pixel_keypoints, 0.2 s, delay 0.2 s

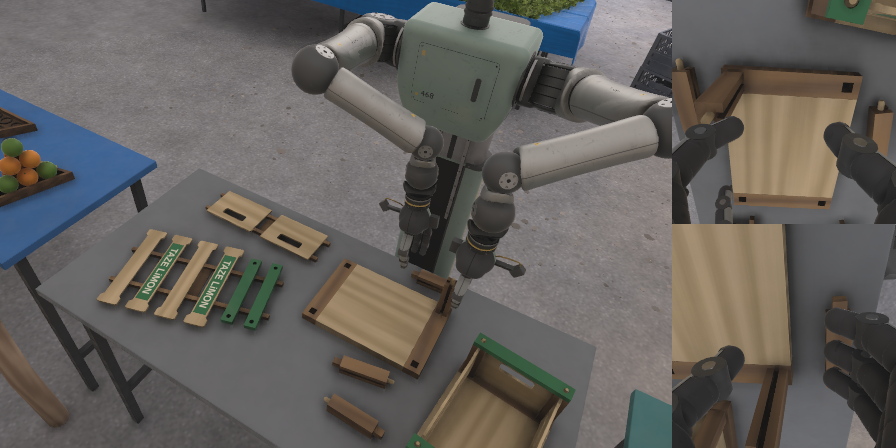R 187 76 1231, -3 83 56, 48 -48 74, 53, tips 0 -36 145, 23 35 146, 0 35 147, -23 35 147. L 274 143 1050, -6 71 70, -52 58 -63, 54, tips 0 37 145, 23 -103 129, 0 -35 146, -23 -103 129. Base. Camera 1827, 6 -72 -69

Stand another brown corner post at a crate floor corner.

R607499520593561536601537526t500500500m500500500r500500500 L639542500617616498630579502t500501500i500500500m500500500r500500500 B500500500
